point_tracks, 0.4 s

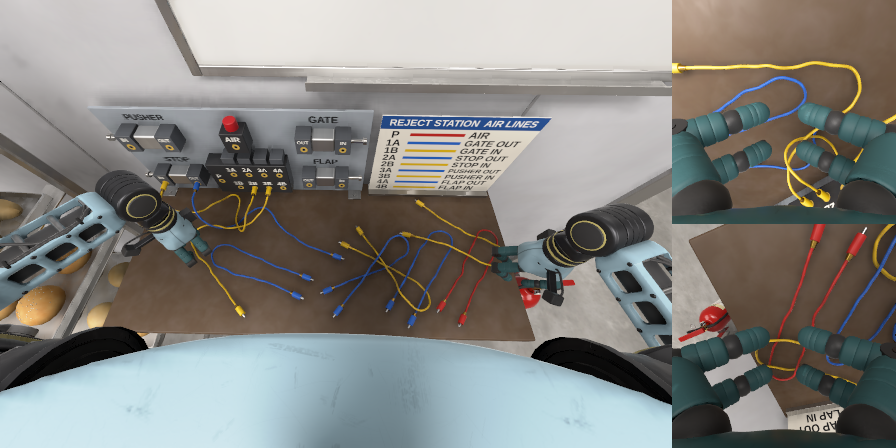R 391 112 557, 0 47 88, -95 -28 15, 20, tips 19 -18 109, 19 18 109, -19 18 109, -19 -18 109. L -339 55 609, 0 46 89, -68 -66 34, 20, tips 18 18 109, 19 -18 109, -19 -18 109, -19 18 109. Base. Head 1 62. Camera 676, 0 -47 -88
0: (552.1, 254.0, 0.452)
1: (520.2, 276.3, 0.554)
2: (501.5, 270.9, 0.560)
3: (0.019, -0.018, 0.109)
4: (0.019, 0.018, 0.109)
5: (-0.019, 0.018, 0.109)
6: (-0.019, -0.018, 0.109)
10: (165.8, 223.0, 0.502)
11: (191.6, 240.0, 0.615)
12: (199.6, 251.1, 0.602)
13: (0.018, 0.018, 0.109)
14: (0.019, -0.018, 0.109)
15: (-0.019, -0.018, 0.109)
16: (-0.019, 0.018, 0.109)
base: (0.000, 0.000, 0.000)
head: (0.022, 1.079)

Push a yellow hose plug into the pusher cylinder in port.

0: (552.1, 254.1, 0.451)
1: (520.4, 276.4, 0.554)
2: (501.3, 270.8, 0.560)
10: (190.9, 255.2, 0.488)
11: (218.7, 265.4, 0.603)
12: (215.2, 281.8, 0.584)
